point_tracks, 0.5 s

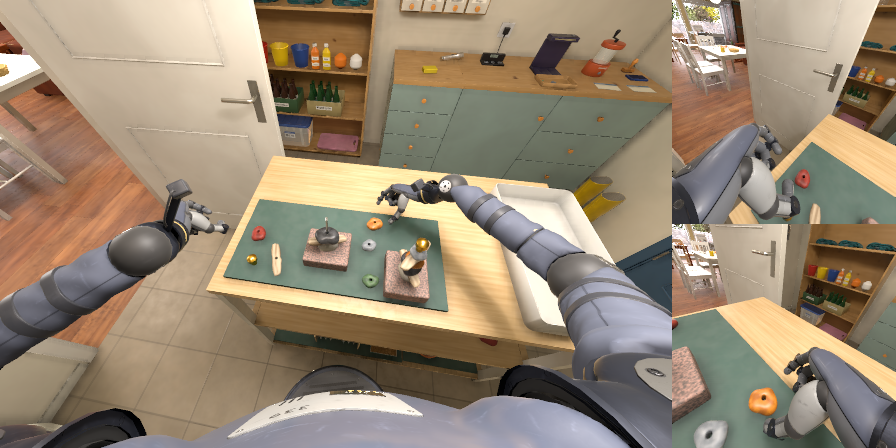R 161 -44 785, -47 66 59, -35 -75 56, 48, tips 15 4 125, 15 89 126, 6 44 74, -10 40 66, -22 39 59. L -280 -13 571, 41 7 91, 77 51 -39, 24, tips 16 -20 106, 17 -74 108, 6 -43 74, -10 -40 66, -21 -39 60. Base. Head -5 53. Camera 684, 0 -60 -80
0: (408.0, 181.8, 0.714)
1: (389.1, 217.2, 0.766)
2: (379.6, 202.3, 0.804)
3: (0.015, 0.004, 0.125)
4: (0.015, 0.089, 0.126)
5: (0.006, 0.044, 0.074)
6: (-0.010, 0.040, 0.066)
7: (-0.022, 0.039, 0.059)
10: (164.0, 211.9, 0.462)
11: (222.9, 222.0, 0.562)
12: (212.2, 212.8, 0.579)
13: (0.016, -0.020, 0.106)
14: (0.017, -0.074, 0.108)
15: (0.006, -0.043, 0.074)
16: (-0.010, -0.040, 0.066)
17: (-0.021, -0.039, 0.060)
base: (0.000, 0.000, 0.000)
head: (-0.088, 0.929)

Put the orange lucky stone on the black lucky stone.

0: (403.5, 188.2, 0.727)
1: (384.7, 222.2, 0.780)
2: (376.1, 207.1, 0.819)
4: (0.015, 0.090, 0.126)
6: (-0.010, 0.040, 0.065)
7: (-0.021, 0.039, 0.058)
10: (163.9, 211.8, 0.462)
11: (222.8, 222.0, 0.563)
12: (212.1, 212.8, 0.580)
13: (0.016, -0.020, 0.107)
head: (-0.087, 0.929)
